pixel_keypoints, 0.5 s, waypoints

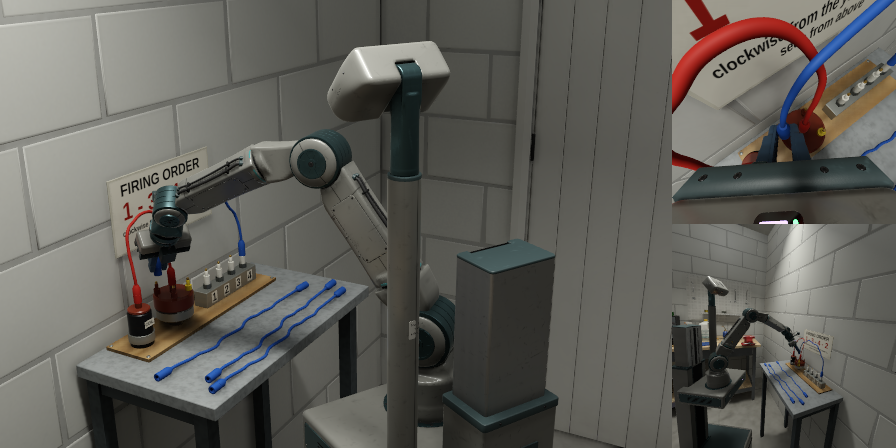R -402 93 1807, -29 57 77, 88 -16 45, 16. Base. Camera 850, -2 -94 -33

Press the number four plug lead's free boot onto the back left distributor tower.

R326515511315560513324557509 B500500500
